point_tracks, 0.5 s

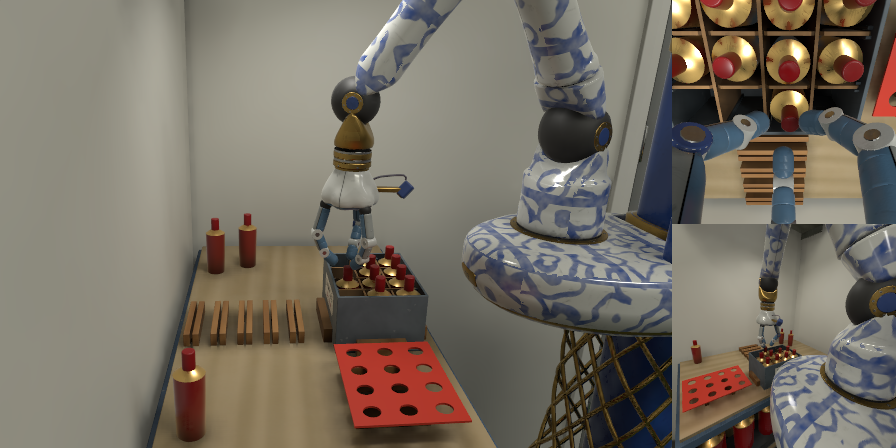R 17 53 940, -5 95 30, -38 26 -89, 28, tips 0 -22 146, 19 11 146, -19 10 147. Base. Camera 485, 4 -95 -31
0: (349.8, 184.5, 0.904)
1: (350.8, 251.1, 0.961)
2: (340.2, 260.2, 0.919)
3: (0.000, -0.022, 0.146)
4: (0.019, 0.011, 0.146)
5: (-0.019, 0.010, 0.147)
base: (0.000, 0.000, 0.000)

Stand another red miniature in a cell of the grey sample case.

0: (313.0, 162.4, 0.978)
1: (316.0, 225.4, 1.036)
2: (304.5, 232.8, 0.993)
5: (-0.019, 0.011, 0.147)
